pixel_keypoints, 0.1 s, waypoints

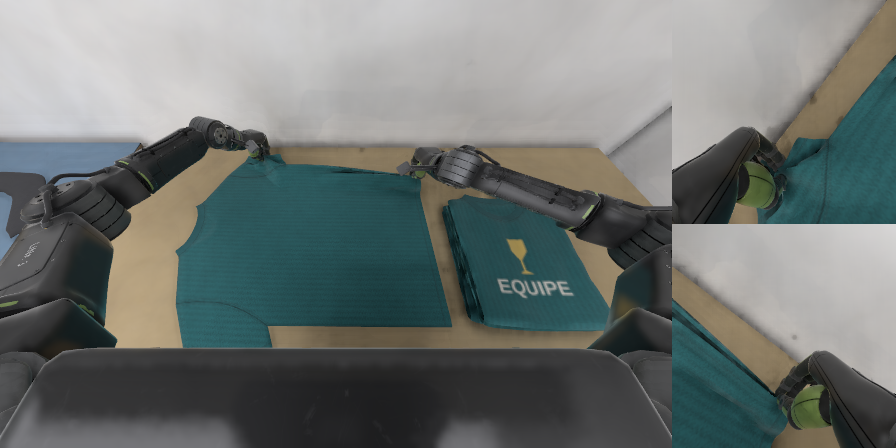R 231 -142 661, 1 33 94, 1 -94 33, 0, tips 15 50 120, 19 59 126, 3 57 126, -12 51 122, -28 53 109. L -241 -215 750, 5 44 90, -40 83 -38, 0, tips 7 -48 120, 18 -59 125, 3 -65 127, -12 -54 120, -28 -55 109. Base. Head 0 57. Camera 548, 0 -54 -84

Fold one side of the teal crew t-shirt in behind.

R592388500577431500576423500t506526483i500477490m501488494r500501500l500501500 L413357489424406487429397493t512475486i502522490m501517493r500501500l501499500 B500500500 E496500
